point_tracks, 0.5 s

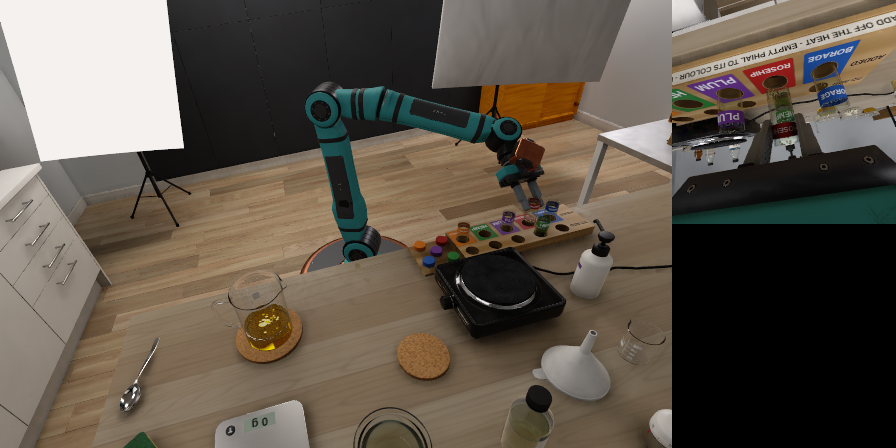R 548 -54 1002, 25 93 -27, 97 -23 11, 31. Base. Camera 1603, -12 -80 -59
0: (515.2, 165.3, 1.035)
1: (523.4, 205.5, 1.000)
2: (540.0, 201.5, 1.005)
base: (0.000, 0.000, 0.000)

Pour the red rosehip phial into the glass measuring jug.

0: (512.6, 174.0, 1.053)
1: (525.6, 212.6, 1.020)
2: (532.0, 211.0, 1.022)
